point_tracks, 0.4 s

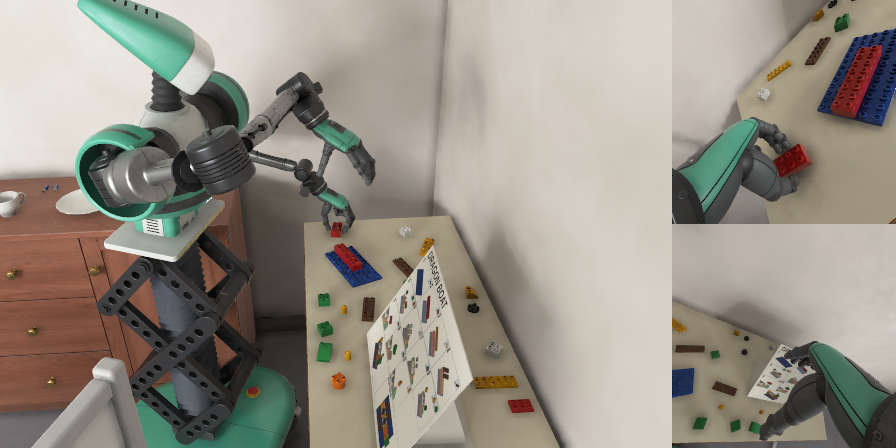R 21 -114 1321, 2 87 50, 97 11 -23, 96, tips 15 -12 123, 21 106 124, 4 106 125, -13 107 122, -28 104 102. L 4 10 1896, 2 86 50, -99 -4 11, 39, tips 15 -19 124, 23 -73 125, 6 -74 125, -10 -40 66, -22 -39 60. Base. Camera 1700, -2 -87 -50
0: (343.3, 123.1, 1.261)
1: (319.6, 171.0, 1.334)
2: (368.9, 175.5, 1.307)
3: (0.015, -0.012, 0.123)
4: (0.021, 0.106, 0.124)
5: (0.004, 0.106, 0.125)
6: (-0.013, 0.107, 0.122)
7: (-0.028, 0.104, 0.102)
10: (335.4, 193.4, 1.836)
11: (327.2, 225.6, 1.899)
12: (345.0, 226.4, 1.893)
13: (0.015, -0.019, 0.124)
14: (0.023, -0.073, 0.125)
15: (0.006, -0.074, 0.125)
16: (-0.010, -0.040, 0.066)
17: (-0.022, -0.039, 0.060)
base: (0.000, 0.000, 0.000)

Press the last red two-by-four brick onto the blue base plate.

0: (343.4, 123.0, 1.261)
1: (319.6, 170.9, 1.334)
2: (369.0, 175.4, 1.307)
10: (335.7, 189.9, 1.828)
11: (331.3, 222.5, 1.890)
12: (341.4, 223.0, 1.886)
13: (0.016, -0.038, 0.121)
14: (0.023, -0.061, 0.123)
15: (0.006, -0.062, 0.123)
16: (-0.010, -0.041, 0.065)
17: (-0.021, -0.040, 0.060)
